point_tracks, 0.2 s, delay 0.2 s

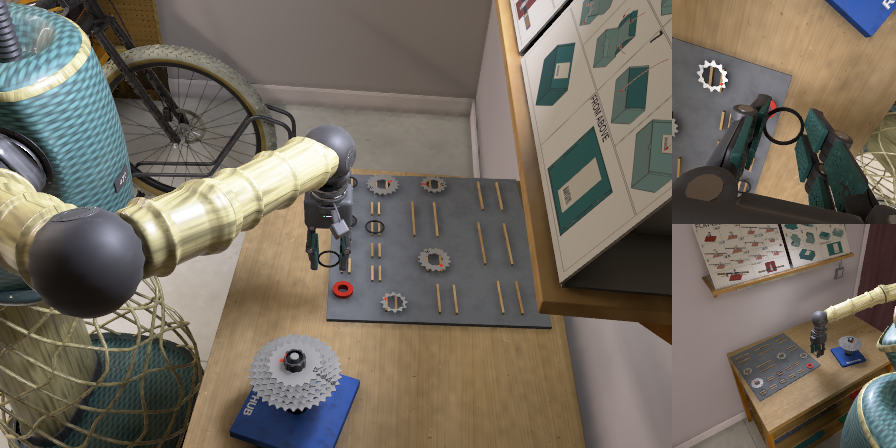R -13 54 1275, 0 74 68, -100 -2 2, 38. Camera 1044, 1 -74 -67
0: (327.7, 203.0, 1.194)
1: (343.9, 253.3, 1.274)
2: (311.9, 252.5, 1.275)

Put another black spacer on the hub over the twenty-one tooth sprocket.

0: (315.2, 225.2, 1.104)
1: (330.2, 278.1, 1.184)
2: (301.5, 277.3, 1.185)
